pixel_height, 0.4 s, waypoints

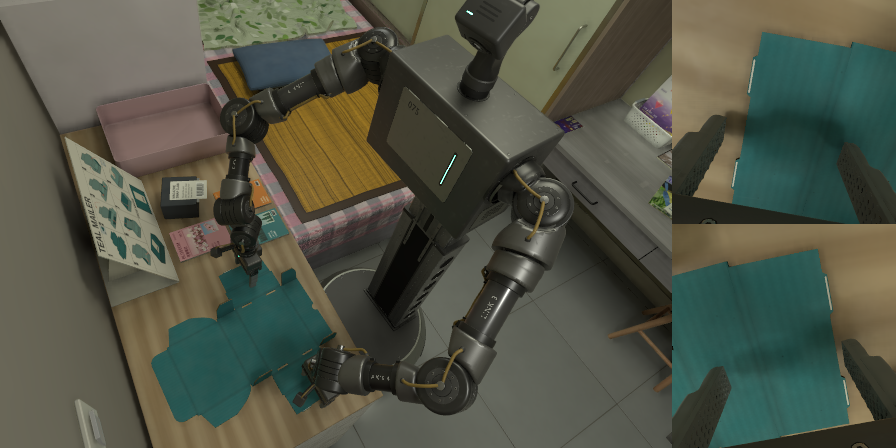R -110 1200 629, -3 100 -8, -55 5 84, 84. L 111 1201 295, -8 100 0, -55 -5 84, 84. Base. Camera 1227, 11 82 57, 99 -14 0

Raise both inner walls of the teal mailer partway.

R244274015500499500500 L310383014500499501500 B500500500
